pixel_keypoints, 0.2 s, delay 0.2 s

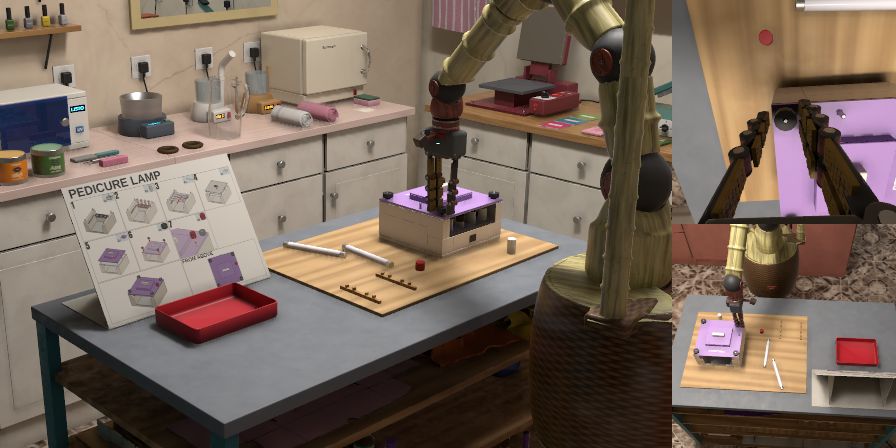R 250 -47 2375, 0 95 32, -67 -24 70, 35. Base. Camera 844, 0 -95 -31

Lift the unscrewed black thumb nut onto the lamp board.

R607395500604474497606463503
